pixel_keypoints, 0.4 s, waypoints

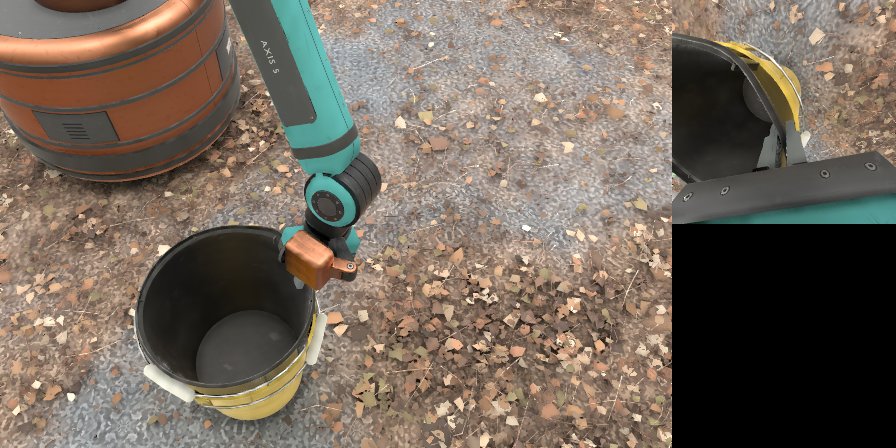R -52 91 867, -27 62 73, 90 -10 43, 8. Camera 1067, 0 -57 -82

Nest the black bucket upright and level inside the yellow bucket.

R488517506462584507474581503
